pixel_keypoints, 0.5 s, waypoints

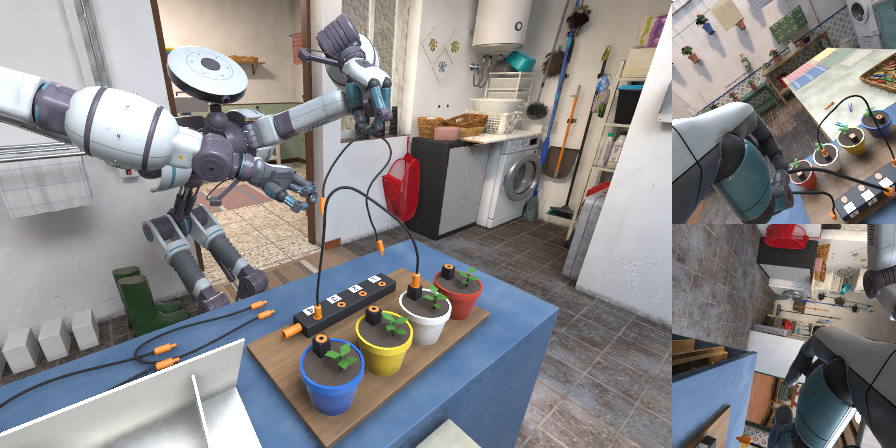R -58 -49 815, 82 56 -10, 35 -36 86, 17, tips 24 32 133, 26 84 135, 9 55 92. L 77 -193 706, 11 97 23, -55 -13 83, 0, tips 24 -48 134, 28 -64 136, 9 -56 79. Base. Camera 455, 0 -92 -39

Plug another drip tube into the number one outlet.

R437430500472474496480465504t500500500i500500500m500500499 L520235442521332453529330445t504477485i505521484m500500500 B500500500
